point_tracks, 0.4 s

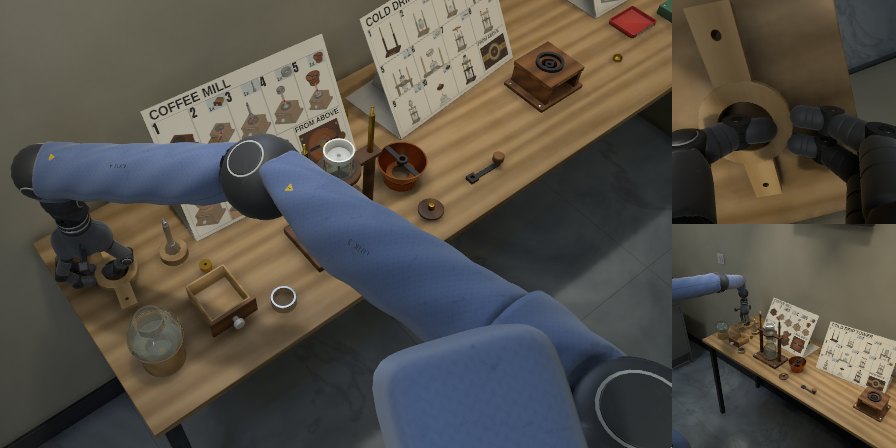R -484 106 1498, -1 59 81, -97 18 -14, 10, tips 0 -18 158, 15 15 159, -15 14 160. Base. Camera 2059, 0 -59 -81
0: (82.9, 241.1, 1.401)
1: (106.2, 273.2, 1.500)
2: (91.4, 275.9, 1.496)
3: (0.000, -0.018, 0.158)
4: (0.015, 0.015, 0.159)
5: (-0.015, 0.014, 0.160)
base: (0.000, 0.000, 0.000)

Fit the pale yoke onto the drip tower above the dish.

0: (86.2, 219.7, 1.338)
1: (108.1, 254.7, 1.437)
2: (97.9, 257.5, 1.433)
3: (0.000, -0.002, 0.148)
4: (0.015, 0.002, 0.152)
5: (-0.015, -0.001, 0.152)
